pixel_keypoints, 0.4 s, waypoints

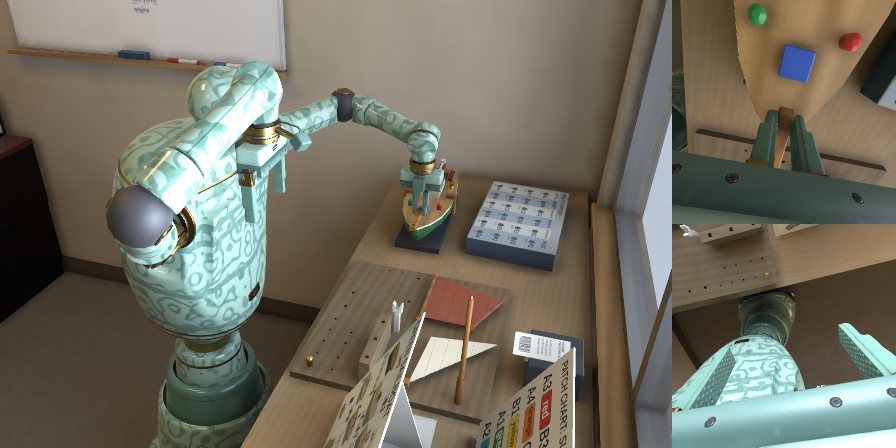R -127 -43 1118, 1 87 50, -32 48 -82, 110. L 232 -39 1709, 2 87 50, 95 14 -28, 15. Base. Camera 1800, -1 -87 -50

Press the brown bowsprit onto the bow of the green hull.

R425371500 L584422502585481504578479501 B500500500
